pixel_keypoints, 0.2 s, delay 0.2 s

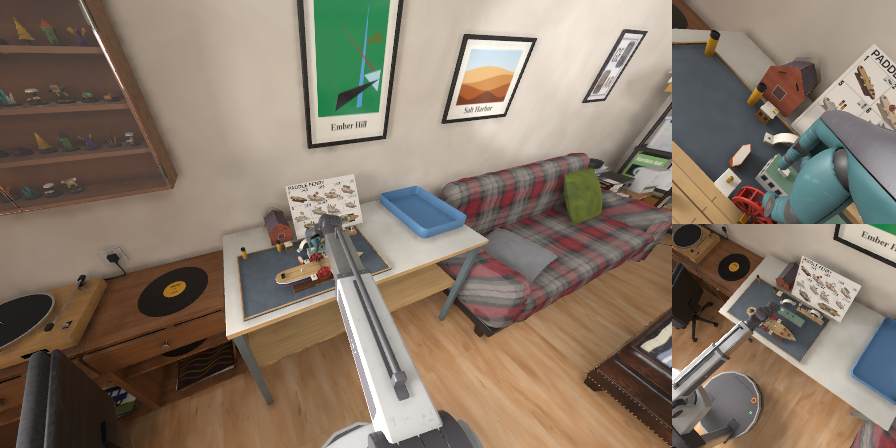R -107 108 1023, -4 81 59, -57 -50 65, 11, tips 15 26 122, 15 69 123, 6 36 86, -8 31 78, -18 32 69. Base. Camera 812, 0 -81 -58

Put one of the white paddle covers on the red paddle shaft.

R463503514473532525468525531t500499500i499501500m500500501r500500500l500500502
